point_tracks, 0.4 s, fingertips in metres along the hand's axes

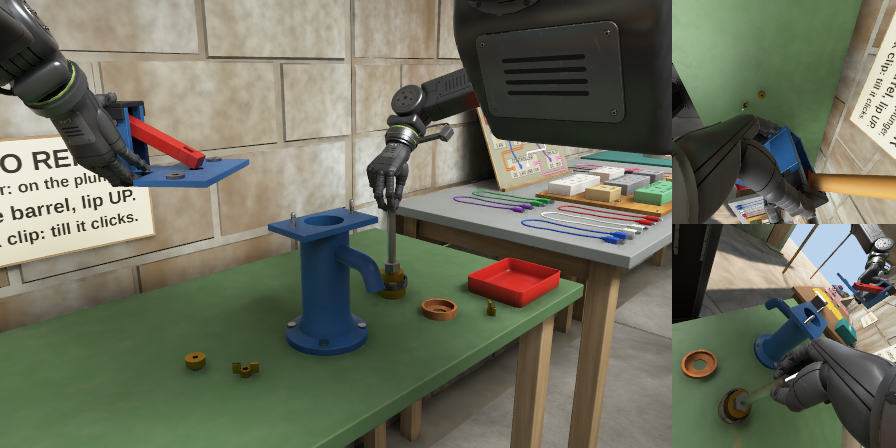R 107 -35 975, 1 96 27, -59 22 -77, 8, tips 14 30 104, 20 50 105, 5 51 104, -8 36 47, -18 35 43. L -280 -111 660, 15 -20 97, -11 -98 -19, 81, tips 13 10 103, 19 -95 102, 4 -94 105, -9 -96 100, -24 -82 89. Base. Camera 414, -2 -96 -27
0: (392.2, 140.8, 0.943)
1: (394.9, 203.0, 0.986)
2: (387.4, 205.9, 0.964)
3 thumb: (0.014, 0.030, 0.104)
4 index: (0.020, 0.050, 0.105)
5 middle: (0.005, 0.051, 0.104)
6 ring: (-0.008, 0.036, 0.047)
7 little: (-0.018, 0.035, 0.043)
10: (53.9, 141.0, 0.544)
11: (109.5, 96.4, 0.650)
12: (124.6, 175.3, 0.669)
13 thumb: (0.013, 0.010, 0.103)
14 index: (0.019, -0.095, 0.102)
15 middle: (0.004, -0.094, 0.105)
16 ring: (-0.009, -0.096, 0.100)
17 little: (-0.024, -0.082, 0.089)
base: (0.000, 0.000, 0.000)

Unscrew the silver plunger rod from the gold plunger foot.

0: (392.7, 140.6, 0.941)
1: (396.0, 202.5, 0.986)
2: (387.6, 206.0, 0.961)
3 thumb: (0.014, 0.028, 0.104)
4 index: (0.020, 0.053, 0.105)
5 middle: (0.005, 0.054, 0.104)
6 ring: (-0.008, 0.036, 0.046)
10: (55.4, 137.6, 0.542)
11: (110.4, 94.3, 0.649)
12: (126.7, 170.6, 0.667)
13 thumb: (0.016, -0.033, 0.103)
14 index: (0.016, -0.048, 0.106)
15 middle: (0.004, -0.062, 0.105)
16 ring: (-0.010, -0.074, 0.105)
